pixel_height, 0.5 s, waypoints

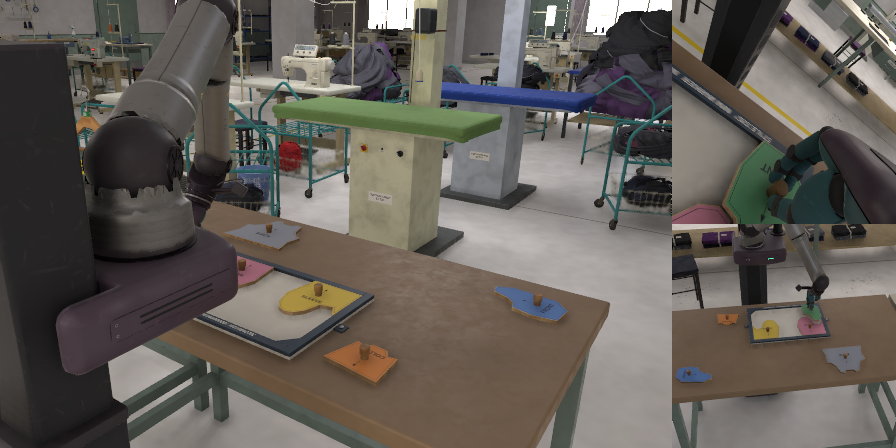R -302 503 1113, 3 100 4, -57 6 -82, 9, tips 15 34 125, 25 58 126, 6 58 125, -10 41 58, -21 38 54. Base. Camera 554, 0 33 94, 100 -1 0

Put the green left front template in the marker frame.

R185274041496500502491t502514496i498492498m500494498r500499500l500500501 B500500500
